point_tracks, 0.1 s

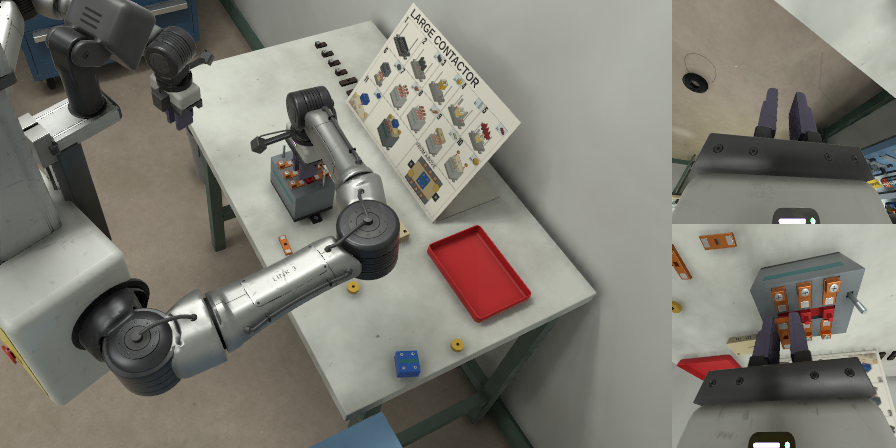R -65 -118 1388, -9 59 80, -47 -74 49, 15. L -326 -221 1380, -9 58 81, 74 58 -34, 18. Base. Camera 1188, 9 -58 -81
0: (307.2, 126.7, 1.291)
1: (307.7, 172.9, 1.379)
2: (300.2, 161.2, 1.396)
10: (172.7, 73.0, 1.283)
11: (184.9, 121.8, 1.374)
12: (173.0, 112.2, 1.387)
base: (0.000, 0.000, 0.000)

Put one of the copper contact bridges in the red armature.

0: (307.7, 129.1, 1.295)
1: (307.6, 173.6, 1.385)
2: (301.7, 164.3, 1.399)
10: (172.8, 73.0, 1.283)
11: (185.0, 121.9, 1.374)
12: (173.1, 112.4, 1.386)
